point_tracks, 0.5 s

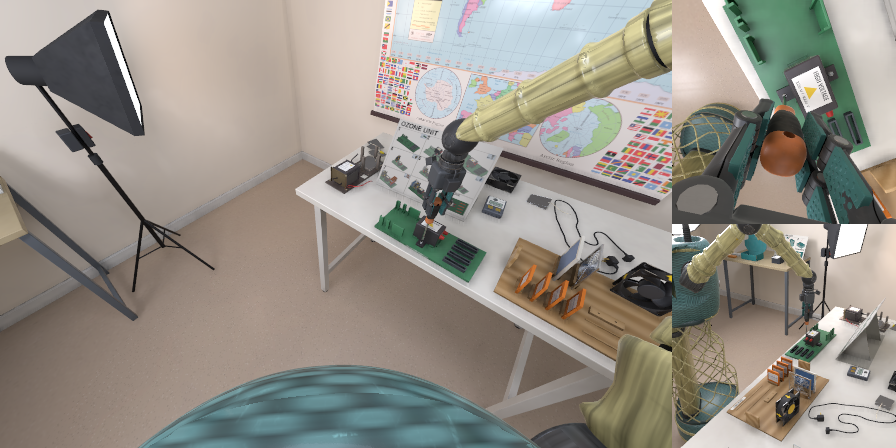R 310 -55 792, 0 70 71, 99 -7 7, 31. Camera 730, 0 -70 -72
0: (445.4, 173.3, 0.706)
1: (425.5, 205.9, 0.790)
2: (441.2, 204.9, 0.793)

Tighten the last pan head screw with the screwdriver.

0: (445.7, 175.2, 0.707)
1: (428.1, 203.2, 0.805)
2: (438.6, 210.5, 0.782)
